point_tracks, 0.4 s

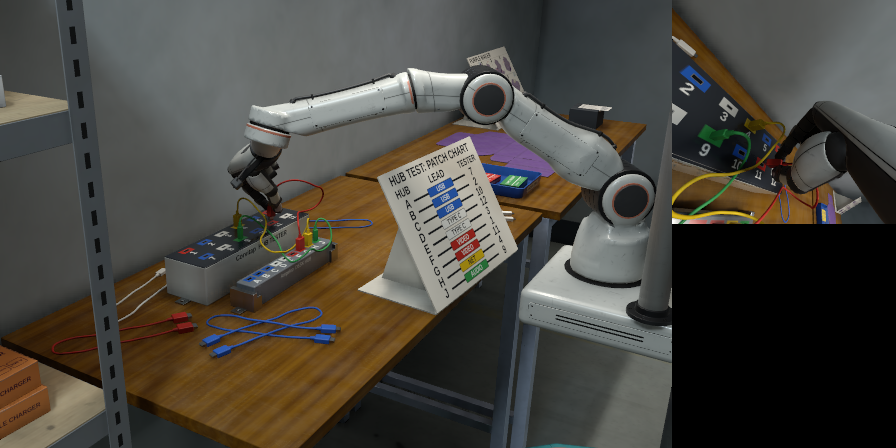R -151 -46 1666, 32 65 69, -70 -32 63, 1, tips 18 46 177, 26 72 176, 9 64 89, -15 61 79, -31 59 72. Base. Camera 1560, 1 -93 -36
0: (246.3, 165.1, 1.584)
1: (270.9, 204.1, 1.660)
2: (264.9, 201.3, 1.673)
3: (0.018, 0.046, 0.177)
4: (0.026, 0.072, 0.176)
5: (0.009, 0.064, 0.089)
6: (-0.015, 0.061, 0.079)
7: (-0.031, 0.059, 0.072)
base: (0.000, 0.000, 0.000)

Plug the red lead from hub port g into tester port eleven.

0: (247.7, 167.4, 1.592)
1: (271.4, 207.8, 1.664)
2: (265.8, 205.2, 1.677)
3: (0.024, 0.063, 0.173)
4: (0.027, 0.059, 0.170)
6: (-0.015, 0.062, 0.079)
7: (-0.030, 0.059, 0.072)
